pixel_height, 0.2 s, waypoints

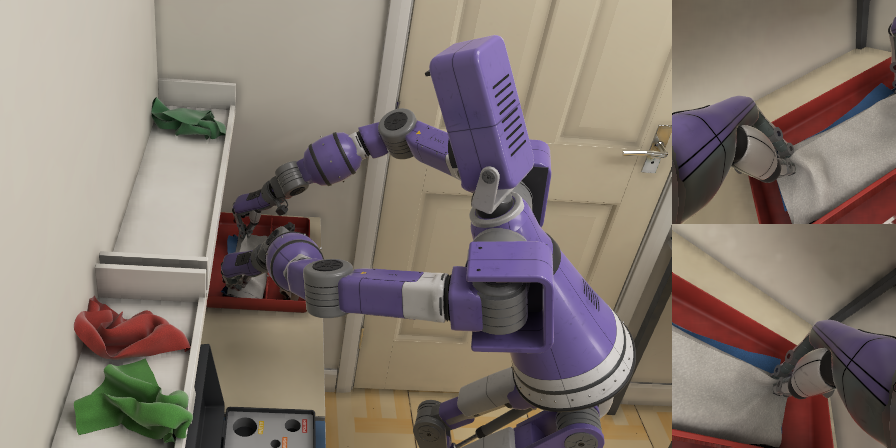R -116 1259 1647, -2 100 9, -98 -4 19, 0, tips 16 43 125, 25 51 126, 5 45 125, -10 43 55. L -115 1260 1448, 0 96 26, 99 3 -12, 0, tips 15 -39 125, 25 -47 125, 3 -46 125, -10 -43 56. Base. Camera 1305, 6 59 80, 100 -9 0

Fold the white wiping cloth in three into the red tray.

R245231046t500506497i498499499m501504499r500499504 Lt501493497i500496501m503497499r500501504 B500500500
